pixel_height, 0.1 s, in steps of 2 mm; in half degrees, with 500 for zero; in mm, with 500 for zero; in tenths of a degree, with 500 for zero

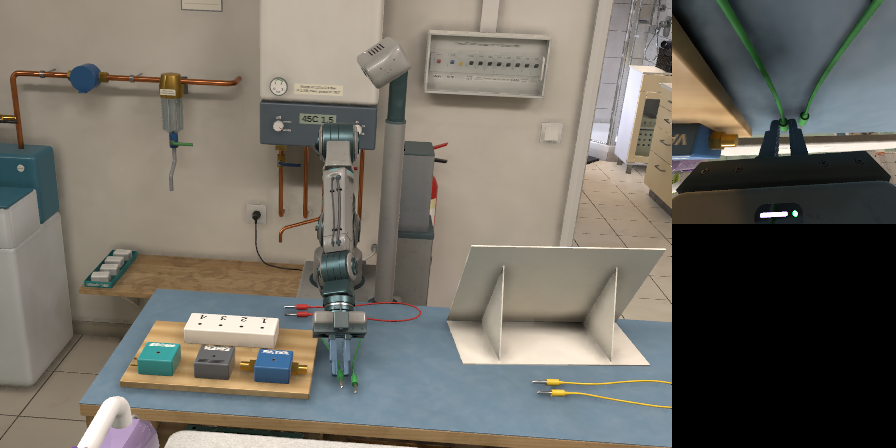R 39 820 1275, 4 71 -70, 100 2 8, 13. Base. Camera 1705, 1 36 93, 100 -4 0

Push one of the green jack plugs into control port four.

R344359449511481505487 B500500500
